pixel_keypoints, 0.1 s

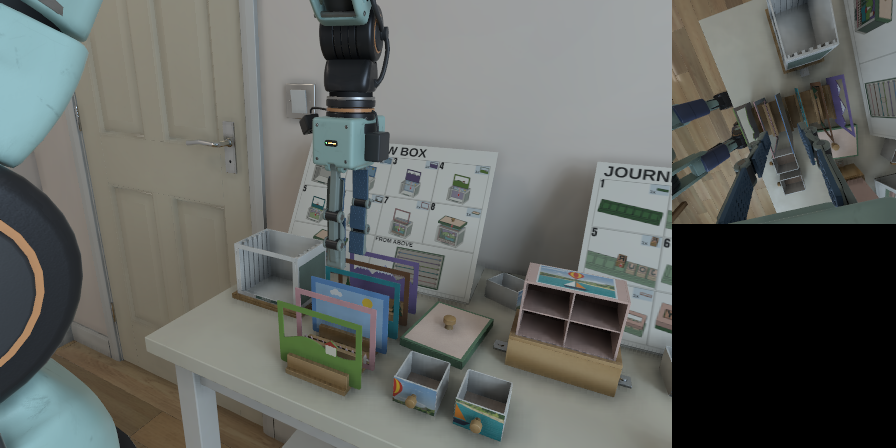R 17 32 611, -1 95 32, 52 -26 82, 50. Base. Camera 400, 1 -95 -33

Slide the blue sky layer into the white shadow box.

R514418504501553505524529506 B500500500
